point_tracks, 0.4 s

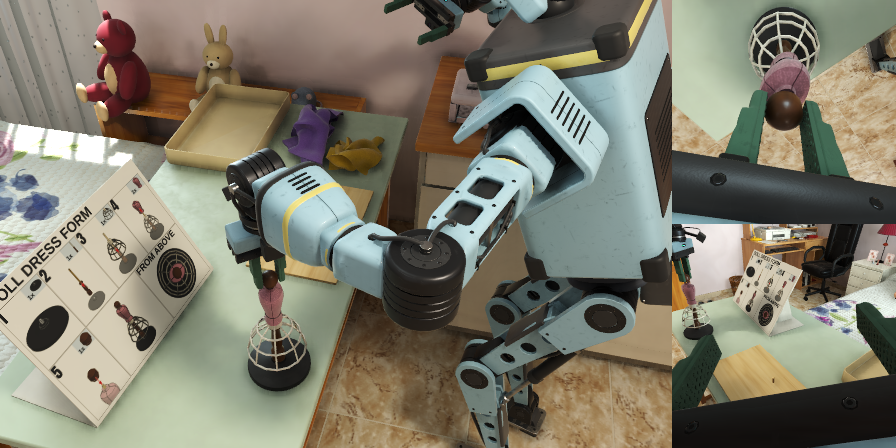R 156 -447 1481, -81 44 -38, -58 -70 41, 110. L -112 88 1113, 2 75 66, 90 -30 32, 28. Base. Camera 1040, -2 -75 -66
0: (445.3, 5.0, 1.527)
1: (423.6, 39.3, 1.455)
2: (387.2, 5.6, 1.508)
10: (261.8, 221.6, 1.034)
11: (281.4, 271.0, 1.121)
12: (254.8, 280.3, 1.105)
base: (0.000, 0.000, 0.000)

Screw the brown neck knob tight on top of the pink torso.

0: (445.4, 4.9, 1.527)
1: (423.6, 39.2, 1.454)
2: (387.2, 5.5, 1.508)
10: (261.8, 221.8, 1.034)
11: (280.3, 272.7, 1.119)
12: (256.1, 279.0, 1.108)
